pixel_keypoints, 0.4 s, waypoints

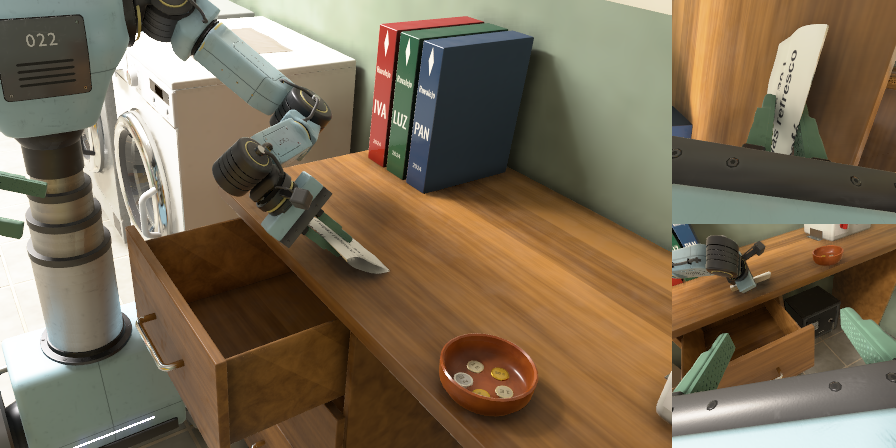R -392 -21 784, 93 21 29, 18 44 -88, 110. L 5 31 1033, 71 57 42, -62 78 0, 19. Camera 1340, 6 -86 -50

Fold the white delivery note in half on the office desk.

R111441500 L444459490486545490509500490
